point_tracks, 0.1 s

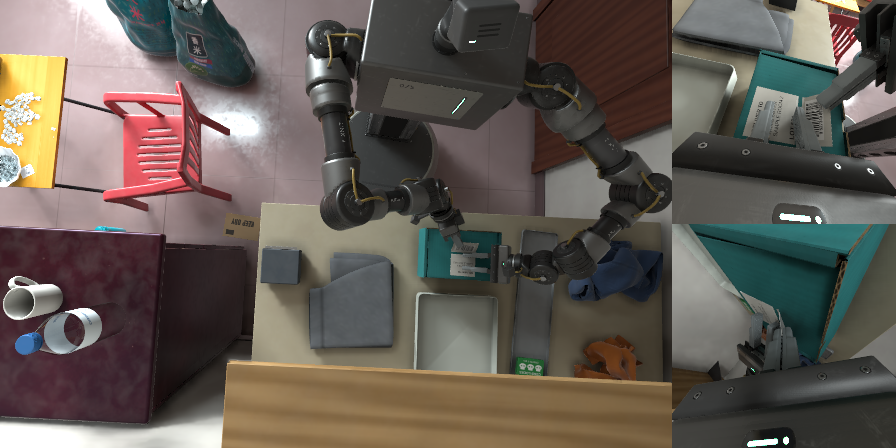R 376 56 1121, 53 66 53, 6 -65 76, 0. L 403 116 1125, -82 -2 57, 7 -99 8, 28. Base. Camera 1235, 0 -7 -100
0: (442.9, 214.9, 1.058)
1: (458.3, 243.6, 1.113)
2: (457.0, 239.1, 1.129)
10: (508.5, 263.8, 1.057)
11: (466.3, 253.0, 1.127)
12: (465.6, 268.6, 1.123)
base: (0.000, 0.000, 0.000)

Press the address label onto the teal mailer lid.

0: (443.6, 216.5, 1.054)
1: (459.4, 247.7, 1.103)
2: (456.6, 238.2, 1.134)
10: (508.4, 264.0, 1.060)
11: (466.3, 253.0, 1.130)
12: (465.5, 268.6, 1.127)
